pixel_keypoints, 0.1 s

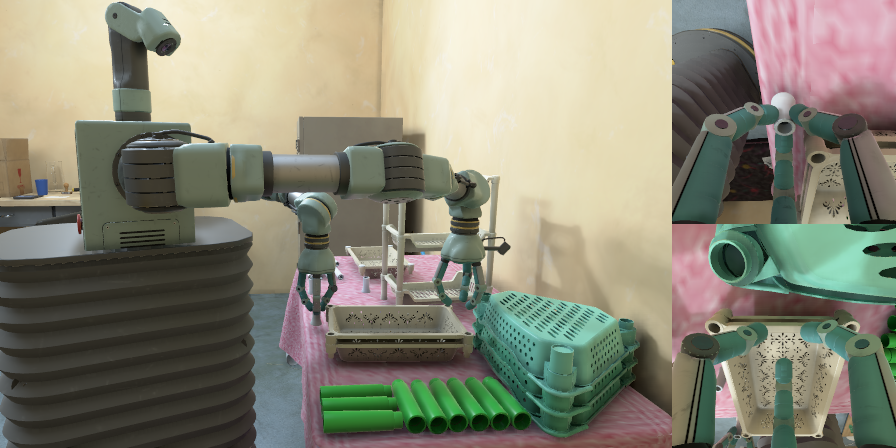R 273 165 1039, -1 98 17, -48 15 -87, 36, tips 0 -26 147, 23 13 147, -23 13 146. L -47 201 1156, -1 98 18, 85 -8 53, 14, tips 0 14 147, 12 -7 146, -15 -9 147. Base. Camera 459, 1 -98 -17

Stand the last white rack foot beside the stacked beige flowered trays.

R626531500626606498619616503t500501500i500500500m500500500 L480554501483625497477626504t499487494i488508493m515511491 B500500500
